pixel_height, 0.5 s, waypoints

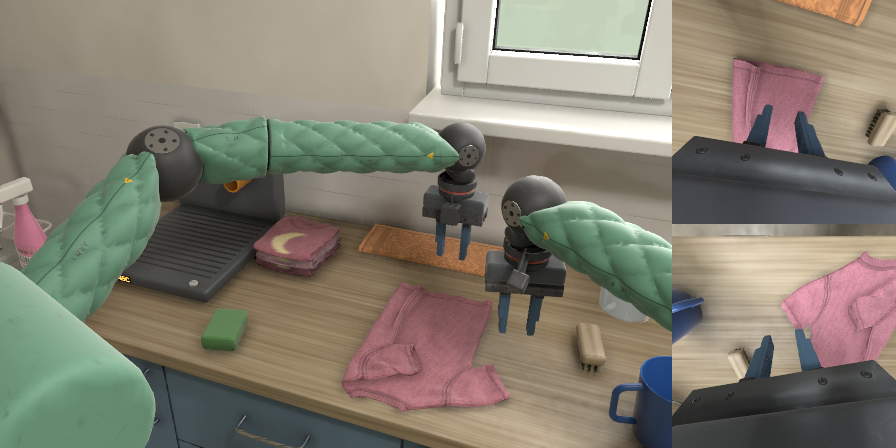R 272 604 785, 0 100 1, -98 0 18, 31. L 209 606 1020, 0 100 -1, 91 0 -41, 32. Camera 744, -1 47 88, 100 2 0

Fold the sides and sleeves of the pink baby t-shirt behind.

R508334132499488500500 L476253134501500500500
